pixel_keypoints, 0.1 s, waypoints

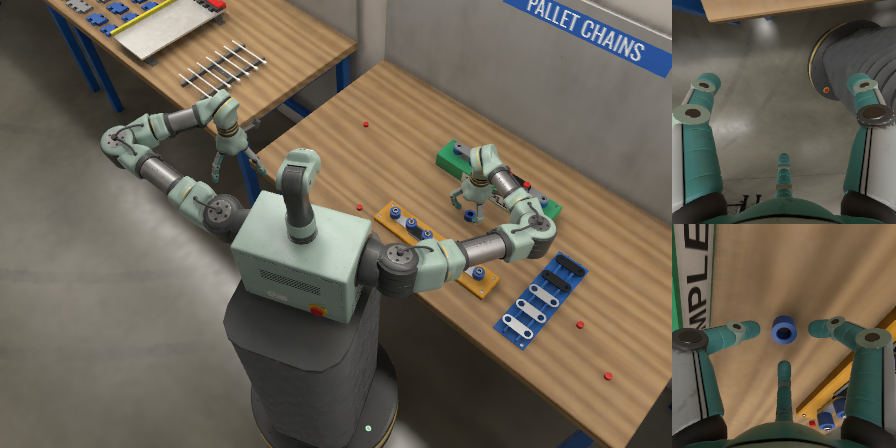R 421 -43 1741, 4 56 82, -79 52 -32, 60, tips 0 -38 139, 33 19 139, -33 19 140. L -295 -178 1688, 4 56 83, 94 27 -23, 142, tips 0 82 147, 71 -41 147, -71 -41 147. Base. Camera 2294, -4 -56 -83

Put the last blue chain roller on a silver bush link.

R639445504641471503625489505t500503496i495498495m504497494 L394370500 B500500500
